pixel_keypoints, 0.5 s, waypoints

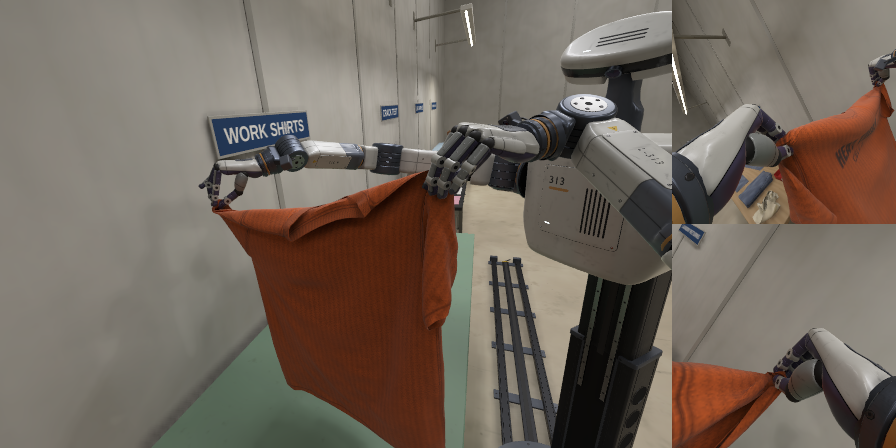R -293 -55 737, -52 85 9, -80 -44 -41, 0, tips 15 31 123, 21 45 124, 3 43 124, -12 47 121, -28 87 110. L 149 -58 461, -64 73 24, 74 50 45, 0, tips 15 -41 125, 22 -51 126, 5 -50 126, -12 -47 122, -27 -49 109. Base. Camera 795, -11 -94 -33

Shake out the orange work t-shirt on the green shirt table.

R404399504384466504376459504t504526489i498485492m501495497r500500500l500501500 L657344509601444508593434508t505466482i497521490m500511494r500499500l500500500 B500500500
